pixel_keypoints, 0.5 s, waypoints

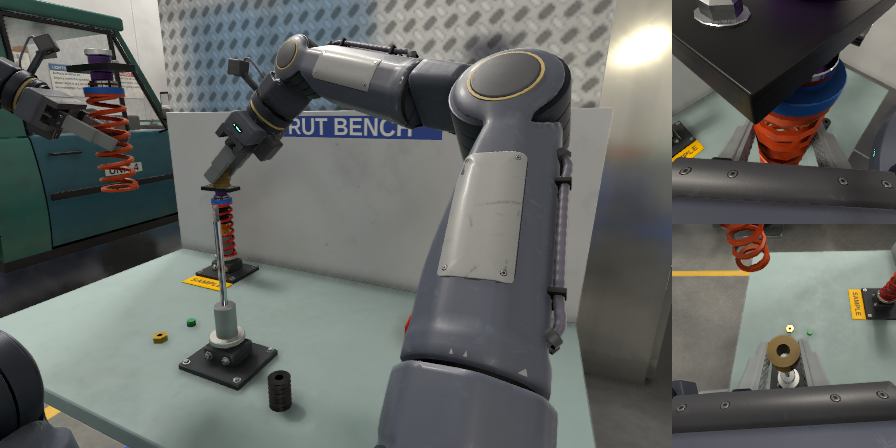R -191 -85 659, -67 61 43, 34 -26 90, 30. L -371 -139 664, 84 46 30, 20 27 -94, 57. Base. Camera 455, -1 -96 -27

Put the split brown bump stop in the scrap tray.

R515376524467448567483443545 L203315501272375508285371494 B500500500
